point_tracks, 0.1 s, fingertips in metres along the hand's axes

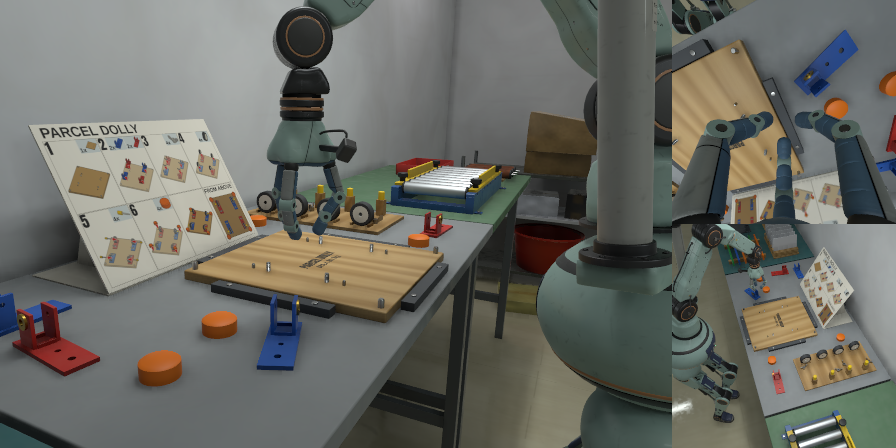R -49 3 714, -2 97 24, -98 4 -22, 30, tips 0 -23 147, 20 12 146, -20 12 146. Base. Camera 1114, 2 -97 -24
0: (300.8, 140.2, 0.685)
1: (318.0, 224.3, 0.720)
2: (283.6, 225.6, 0.709)
3 thumb: (0.000, -0.023, 0.147)
4 index: (0.020, 0.012, 0.146)
5 middle: (-0.020, 0.012, 0.146)
base: (0.000, 0.000, 0.000)

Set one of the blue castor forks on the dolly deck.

0: (298.9, 149.9, 0.676)
1: (316.6, 234.9, 0.709)
2: (281.2, 236.0, 0.700)
3 thumb: (0.000, -0.023, 0.146)
